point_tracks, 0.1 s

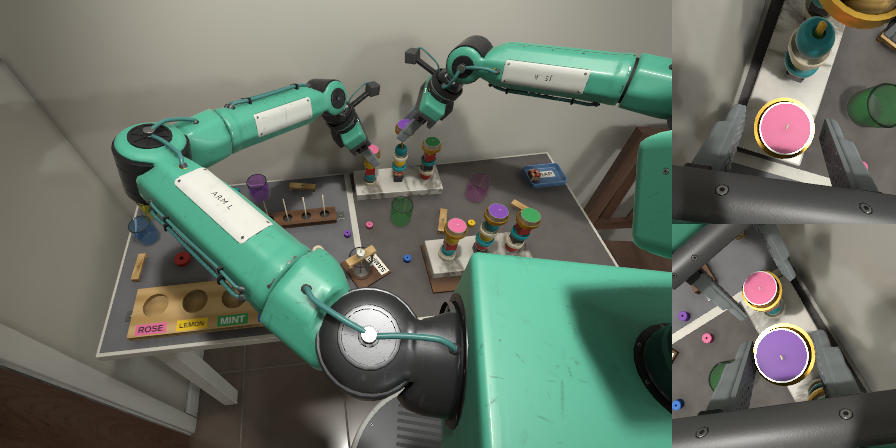R 161 -222 872, -44 41 80, 28 -78 55, 46. L 85 -179 933, 52 40 75, 24 78 -58, 61. Base. Camera 788, -4 -59 -81
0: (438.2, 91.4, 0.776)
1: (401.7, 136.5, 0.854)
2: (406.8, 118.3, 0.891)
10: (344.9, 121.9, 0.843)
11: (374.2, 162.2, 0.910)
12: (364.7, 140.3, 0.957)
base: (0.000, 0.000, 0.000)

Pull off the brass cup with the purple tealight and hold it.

0: (450.3, 93.8, 0.753)
1: (412.1, 137.9, 0.834)
2: (416.0, 122.8, 0.864)
10: (346.8, 111.7, 0.820)
11: (376.7, 153.9, 0.887)
12: (366.8, 131.8, 0.934)
